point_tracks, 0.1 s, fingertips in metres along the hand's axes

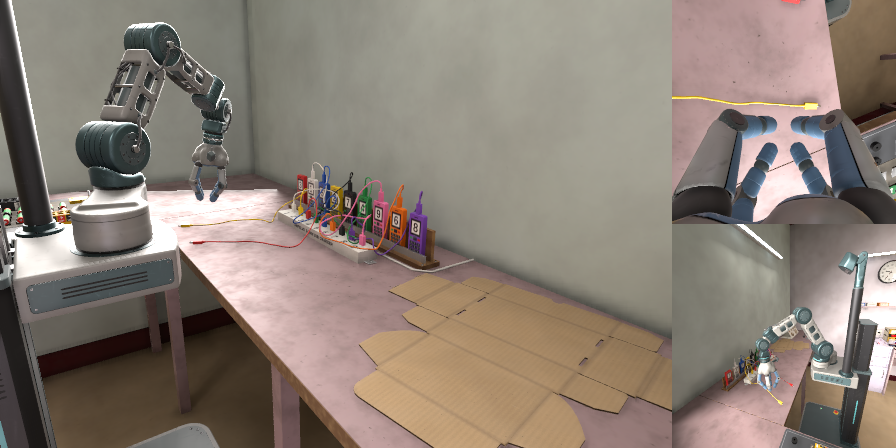R -399 -91 1364, -18 95 25, -85 -28 45, 32, tips 0 -26 157, 25 0 158, 0 25 158, -25 0 157. Base. Camera 416, 1 -95 -30
0: (210.1, 155.2, 1.334)
1: (212.0, 195.7, 1.352)
2: (200.0, 191.6, 1.375)
3 thumb: (0.000, -0.026, 0.157)
4 index: (0.025, 0.000, 0.158)
5 middle: (0.000, 0.025, 0.158)
6 ring: (-0.025, 0.000, 0.157)
base: (0.000, 0.000, 0.000)

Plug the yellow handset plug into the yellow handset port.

0: (205.2, 161.6, 1.346)
1: (199.9, 201.2, 1.361)
2: (189.4, 195.0, 1.385)
4 index: (0.026, 0.000, 0.158)
5 middle: (0.000, 0.024, 0.158)
